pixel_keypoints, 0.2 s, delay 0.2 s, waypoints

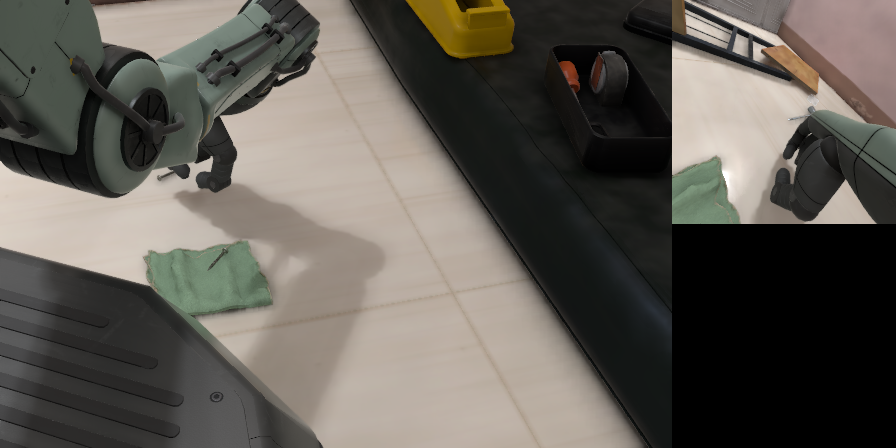R -175 -52 1067, -5 83 55, -73 -41 55, 8, tips 22 37 128, 24 75 131, 8 53 89, -14 48 79. Camera 684, 3 -78 -63

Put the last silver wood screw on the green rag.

R339267552356396556342380558t501500500i500499500m500500500r500500500
